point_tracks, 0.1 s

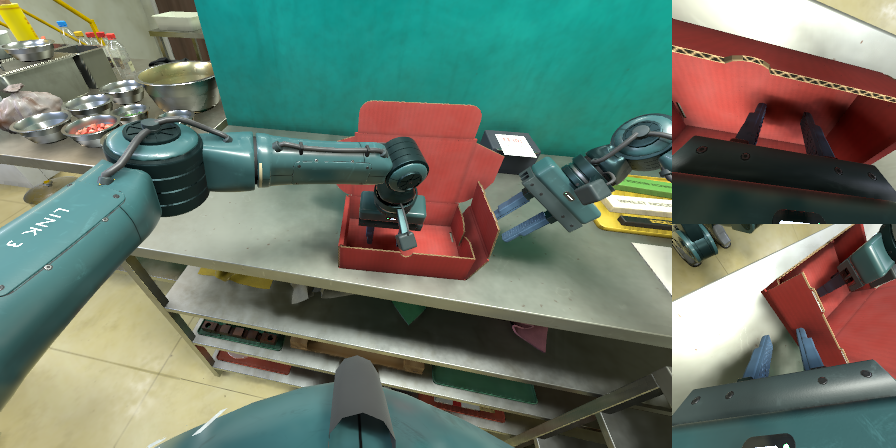R 297 5 504, -57 54 62, -72 -69 -7, 35. L 100 30 578, 3 55 83, -99 -9 9, 49. Base. Head 4 44. Camera 436, 0 -72 -69
0: (573.4, 183.7, 0.430)
1: (510.6, 236.0, 0.506)
2: (489.7, 215.0, 0.502)
10: (392.1, 201.6, 0.478)
11: (366.9, 236.0, 0.581)
12: (400.8, 239.3, 0.574)
base: (0.000, 0.000, 0.000)
head: (0.063, 0.763)

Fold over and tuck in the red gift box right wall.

0: (568.9, 181.8, 0.431)
1: (508.4, 234.7, 0.511)
2: (484.4, 212.9, 0.499)
10: (391.8, 206.8, 0.486)
11: (366.5, 240.0, 0.589)
12: (400.5, 243.3, 0.583)
